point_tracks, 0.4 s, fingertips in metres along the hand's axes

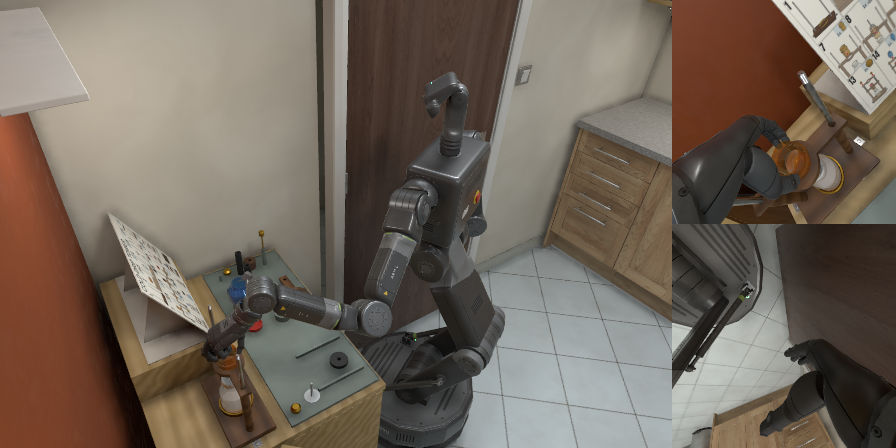R 358 155 2046, 90 39 18, -32 34 88, 96, tips 15 -12 123, 21 106 124, 4 106 125, -13 107 122, -28 104 102. L -284 335 1293, 0 80 60, 96 -17 24, 46, tips 15 -17 124, 24 -78 125, 6 -78 125, -10 -43 56, -22 -42 51. Base. Camera 2055, 0 -80 -59
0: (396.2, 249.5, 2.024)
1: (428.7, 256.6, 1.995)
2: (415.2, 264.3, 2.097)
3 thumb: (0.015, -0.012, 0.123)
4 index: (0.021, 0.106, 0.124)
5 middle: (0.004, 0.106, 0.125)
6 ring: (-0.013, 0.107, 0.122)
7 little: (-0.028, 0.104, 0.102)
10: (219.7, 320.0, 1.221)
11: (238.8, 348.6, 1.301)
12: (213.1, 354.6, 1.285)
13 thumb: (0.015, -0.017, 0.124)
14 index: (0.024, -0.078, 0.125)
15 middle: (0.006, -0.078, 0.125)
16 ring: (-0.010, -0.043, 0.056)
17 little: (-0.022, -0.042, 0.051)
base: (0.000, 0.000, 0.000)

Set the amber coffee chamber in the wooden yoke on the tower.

10: (220.8, 323.8, 1.230)
11: (236.8, 352.7, 1.308)
12: (216.9, 357.3, 1.296)
13 thumb: (0.016, -0.039, 0.119)
14 index: (0.023, -0.066, 0.124)
15 middle: (0.006, -0.066, 0.122)
17 little: (-0.021, -0.041, 0.051)
